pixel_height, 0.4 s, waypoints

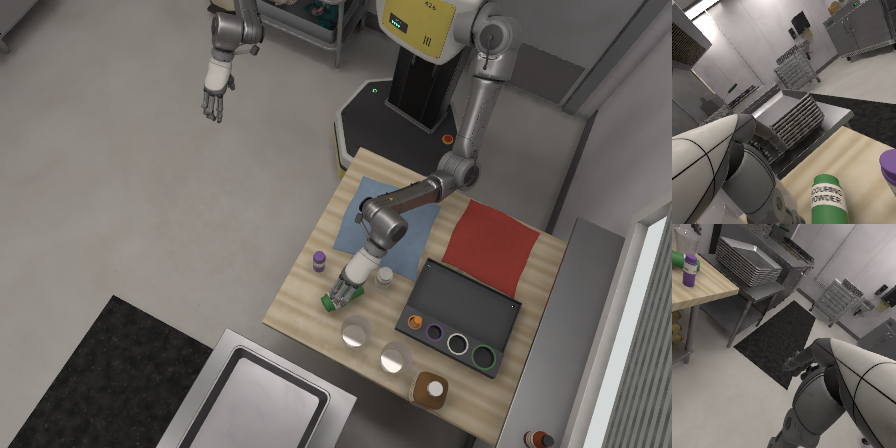R -284 1368 935, 0 100 0, -38 0 -92, 104, tips 9 -10 133, 25 112 135, 6 113 135, -11 113 131. L 87 1428 373, -17 96 -22, 58 28 77, 83, tips 10 -1 134, 25 -101 136, 7 -101 136, -11 -101 132. Base. Camera 1578, 4 93 37, 100 -4 0

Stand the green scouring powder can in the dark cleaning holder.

R225102210500500500500t500500500i500500500m500500500r500500500 L354287150500497500499t500500500i500501500m500500500r500500500 B504494490
